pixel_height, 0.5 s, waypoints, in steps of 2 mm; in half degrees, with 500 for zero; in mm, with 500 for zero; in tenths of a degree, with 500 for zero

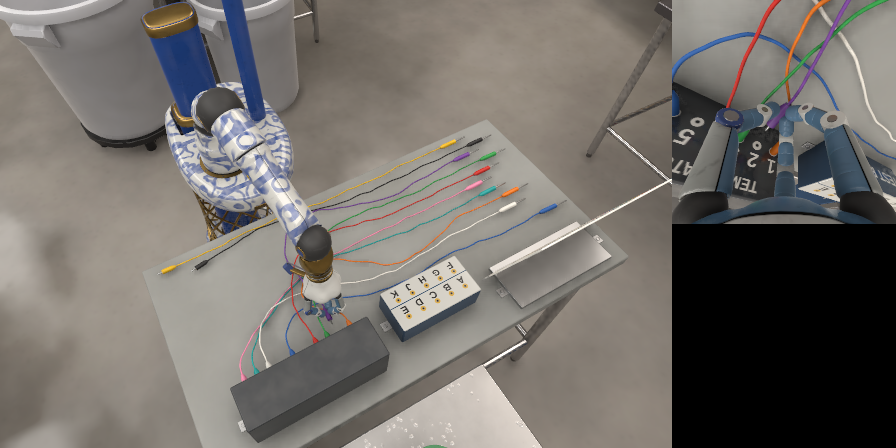R -60 1074 479, 6 99 -14, 86 2 51, 5, tips 0 -14 146, 7 7 144, -5 6 144. Base. Camera 2007, -3 83 56, 100 4 0

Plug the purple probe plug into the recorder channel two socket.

R333319465498492498511t500525485i477485480m522484480 B500500500
